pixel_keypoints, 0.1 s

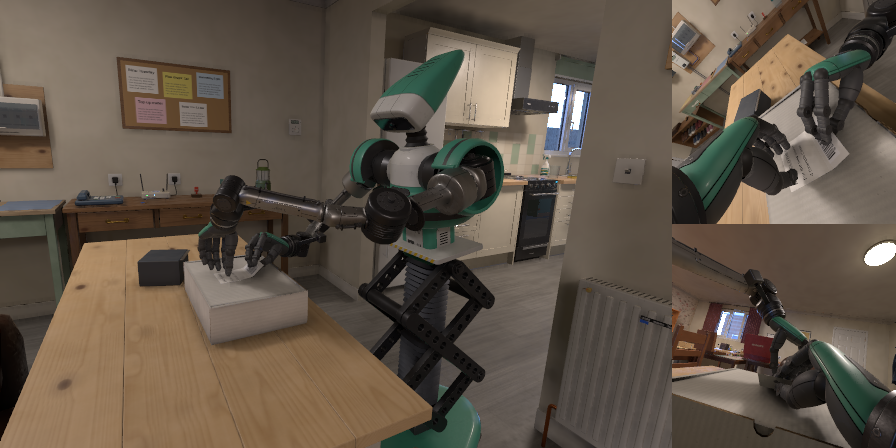R -207 101 943, -31 62 -72, -52 -74 -42, 0, tips 15 41 124, 23 51 126, 7 52 124, -10 43 56, -22 42 51. L -269 105 904, -4 98 21, 52 20 -83, 31, tips 15 -24 125, 21 -70 125, 4 -70 126, -13 -70 122, -28 -73 109. Base. Camera 1205, 3 -98 -21

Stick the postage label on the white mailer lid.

Rt502511496i499494498m499495497r500499500l501499501 L388494502391570505387562499t500500500i500500500m500500500r500500500l500500500 B500500500
